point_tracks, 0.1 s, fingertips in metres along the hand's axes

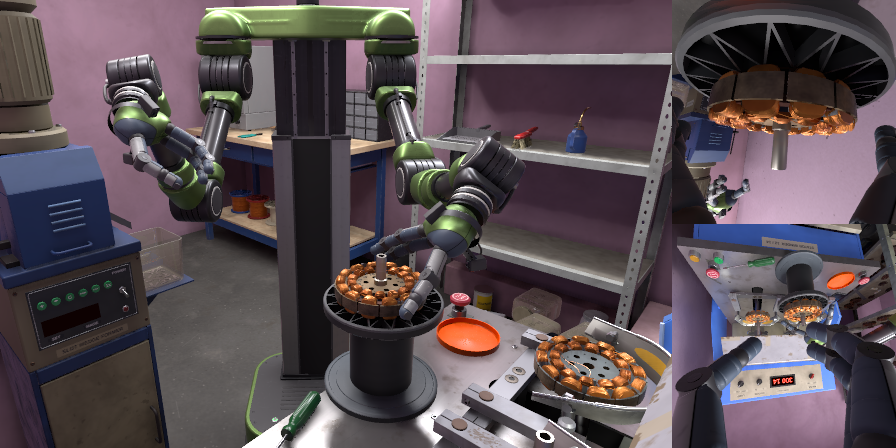R -226 -75 722, 70 70 -15, 47 -29 83, 44, tips 0 -31 146, 12 30 147, -12 30 146. L 76 85 681, -74 65 16, 8 33 -94, 126, tips 0 95 132, 12 -94 134, -12 -94 134. Camera 480, 0 -94 -33
0: (138.5, 122.3, 0.740)
1: (172.2, 178.6, 0.695)
2: (202.6, 170.2, 0.748)
3 thumb: (0.000, -0.031, 0.146)
4 index: (0.012, 0.030, 0.147)
5 middle: (-0.012, 0.030, 0.146)
10: (451.4, 227.5, 0.662)
11: (397.4, 306.2, 0.613)
12: (378.4, 260.9, 0.750)
13 thumb: (0.000, 0.095, 0.132)
14 index: (0.012, -0.094, 0.134)
15 middle: (-0.012, -0.094, 0.134)

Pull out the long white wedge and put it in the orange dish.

0: (138.7, 122.2, 0.740)
1: (172.4, 178.5, 0.695)
2: (202.9, 170.0, 0.749)
3 thumb: (0.000, -0.031, 0.145)
4 index: (0.012, 0.031, 0.146)
5 middle: (-0.012, 0.030, 0.147)
10: (467.0, 207.5, 0.670)
11: (423.5, 286.7, 0.613)
12: (389.6, 245.5, 0.748)
13 thumb: (0.000, 0.095, 0.133)
15 middle: (-0.012, -0.094, 0.133)
